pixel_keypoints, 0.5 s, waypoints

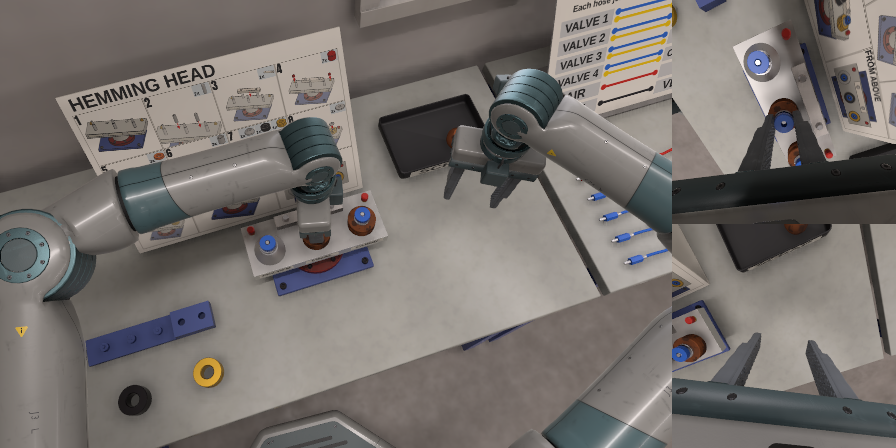R 236 -50 861, -1 38 93, 98 19 -7, 70. L -36 6 873, -1 38 92, -8 -92 38, 28. Base. Camera 959, 0 -38 -93

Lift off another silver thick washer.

R654404500608448500659463500 L433439461441470466443504468 B500500500
